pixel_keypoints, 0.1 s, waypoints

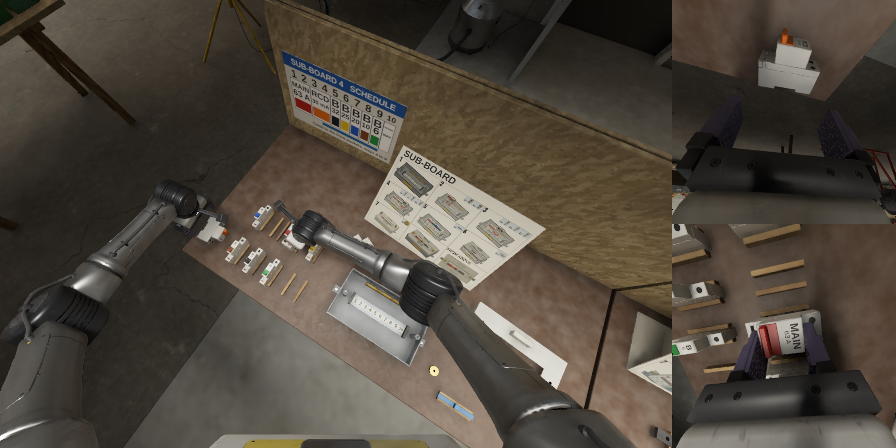R -128 33 854, -35 12 93, 53 -79 31, 45. L -433 -17 835, -16 29 94, -41 85 -33, 94. Base. Head 0 69. Camera 891, 0 -36 -93

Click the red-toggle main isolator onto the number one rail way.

R468503468454519474463500469 L348470500 B500500500
